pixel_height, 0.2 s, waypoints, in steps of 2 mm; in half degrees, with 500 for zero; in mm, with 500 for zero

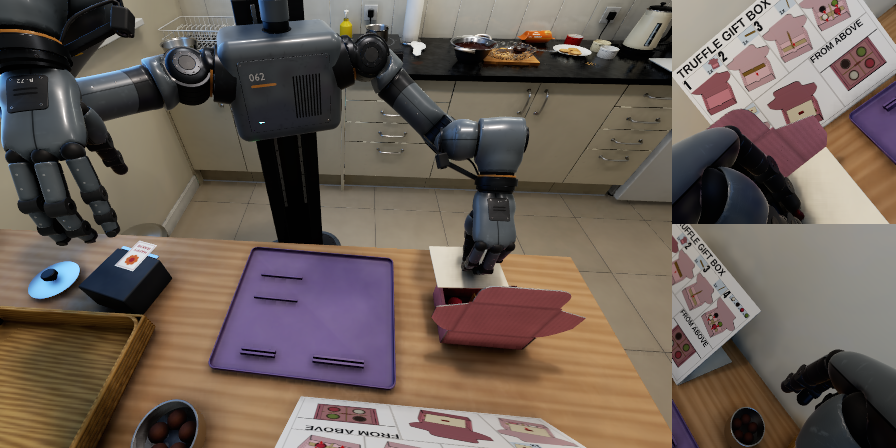R -278 241 281, 0 100 0, 27 0 -96, 96, tips 17 -13 122, 29 106 123, 6 107 125, -18 107 121. L 249 466 345, -1 100 -2, 6 2 100, 2, tips 17 -39 124, 24 -57 125, 6 -57 125, -13 -41 59. Camera 1481, 0 73 69, 100 1 0

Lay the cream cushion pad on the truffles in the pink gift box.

R108193620500500500500 L486275495502503499498t501493498i500503499m500504498r500500500
